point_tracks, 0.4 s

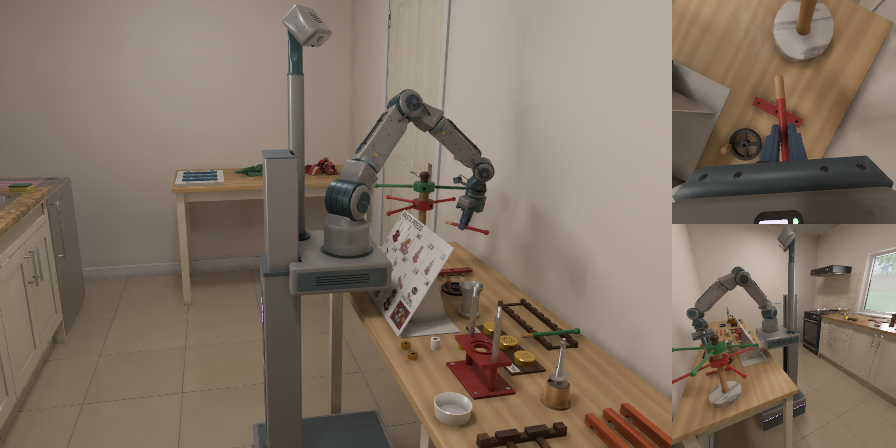R 462 7 1974, -19 87 45, 72 -18 66, 11. Base. Camera 760, 1 -96 -29
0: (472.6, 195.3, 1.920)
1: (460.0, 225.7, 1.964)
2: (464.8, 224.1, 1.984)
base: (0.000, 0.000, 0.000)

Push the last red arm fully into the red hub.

0: (458.6, 182.8, 2.006)
1: (447.8, 211.7, 2.057)
2: (451.2, 210.8, 2.069)
